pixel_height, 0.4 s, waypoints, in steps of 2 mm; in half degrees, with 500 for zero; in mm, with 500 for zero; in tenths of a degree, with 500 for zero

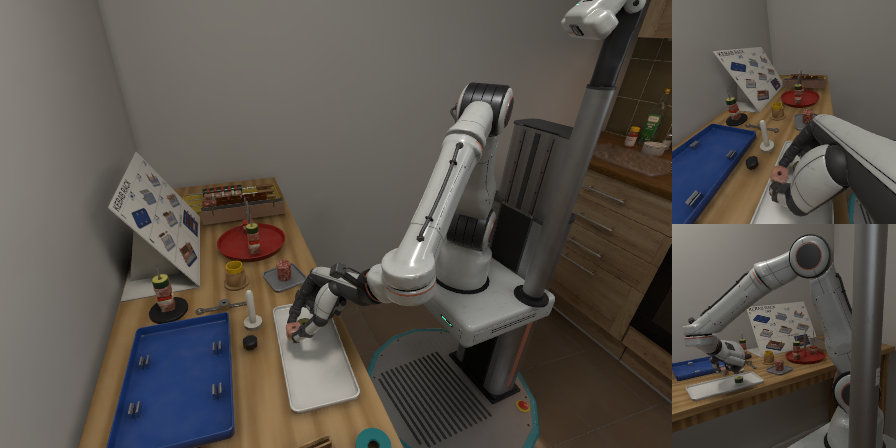R -82 563 573, -58 79 -18, -30 0 95, 13, tips 21 42 176, 22 89 178, 10 63 90, -14 59 80, -31 59 73. Base. Camera 1481, 0 48 87, 100 0 0

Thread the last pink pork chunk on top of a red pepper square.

R286288477500499500487t501510498i501491497m499502499r500501500l501500500 B500500500
